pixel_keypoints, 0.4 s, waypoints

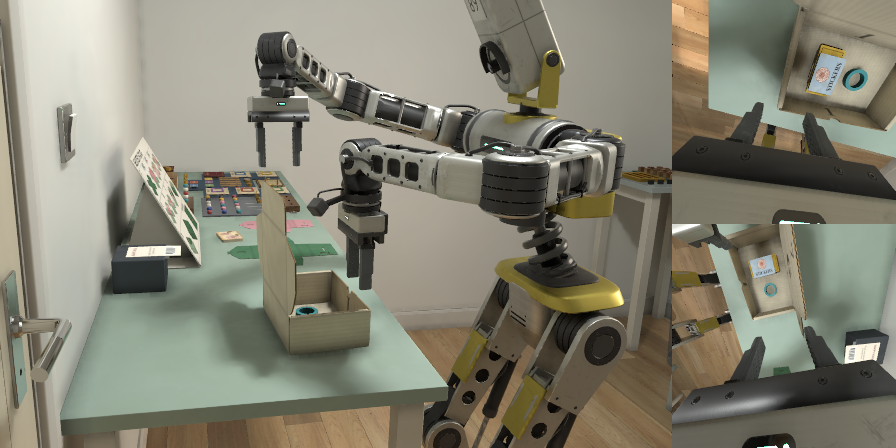R -109 -123 1255, 1 99 16, -95 6 -30, 56. L 40 91 1131, -2 97 25, -30 -24 92, 56. Base. Camera 497, 3 -97 -25

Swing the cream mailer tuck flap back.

R425352531445440538408442539 L524476499515567499529587499 B500500500
